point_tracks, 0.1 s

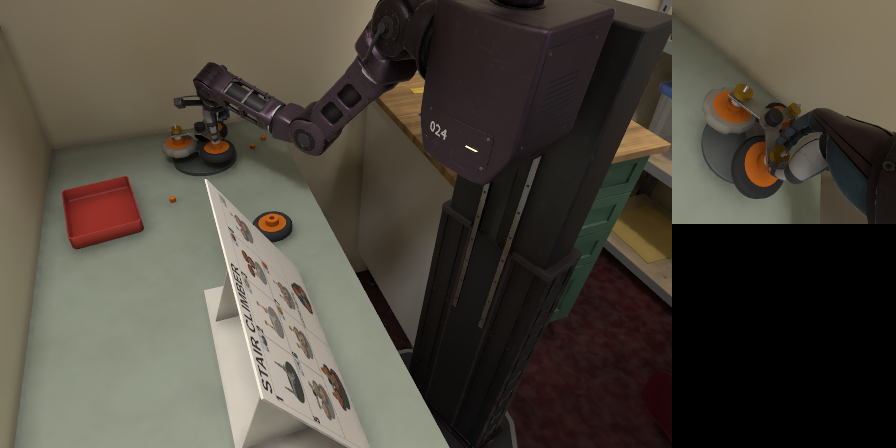R -310 -232 1245, -3 76 64, -26 -63 73, 21, tips 13 23 104, 19 56 105, 5 57 105, -8 34 55, -18 33 50. Base. Camera 746, 2 -76 -65
0: (205.9, 86.5, 1.167)
1: (213.3, 135.2, 1.230)
2: (212.0, 127.3, 1.260)
3: (0.013, 0.023, 0.104)
4: (0.019, 0.056, 0.105)
5: (0.005, 0.057, 0.105)
6: (-0.008, 0.034, 0.055)
7: (-0.018, 0.033, 0.050)
base: (0.000, 0.000, 0.000)

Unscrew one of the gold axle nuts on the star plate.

0: (206.6, 86.0, 1.168)
1: (216.4, 132.6, 1.239)
2: (210.6, 128.9, 1.252)
3: (0.014, 0.035, 0.101)
4: (0.019, 0.052, 0.104)
5: (0.005, 0.049, 0.103)
6: (-0.008, 0.033, 0.052)
7: (-0.018, 0.033, 0.048)
